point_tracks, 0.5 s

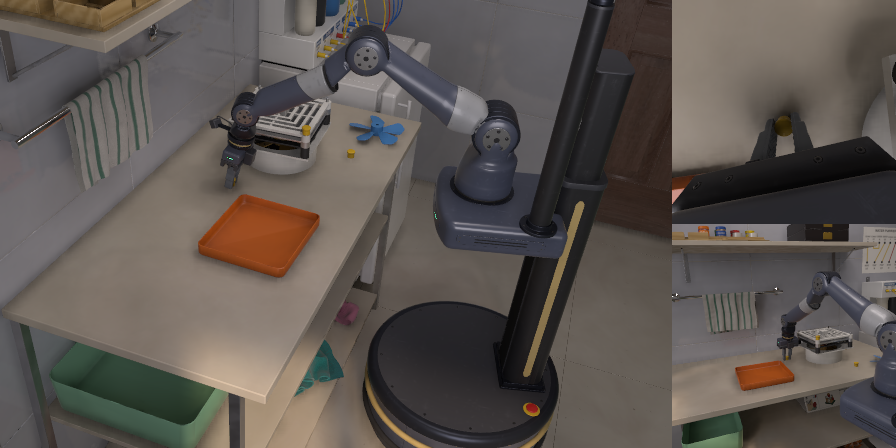R -278 -115 1962, -26 75 60, 27 -54 79, 22. Base. Camera 1087, 7 -81 -58
0: (238.5, 142.8, 1.889)
1: (227.3, 183.8, 1.945)
2: (233.4, 175.9, 1.979)
base: (0.000, 0.000, 0.000)

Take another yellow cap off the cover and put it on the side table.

0: (238.6, 144.6, 1.892)
1: (226.1, 187.2, 1.941)
2: (234.7, 175.9, 1.989)
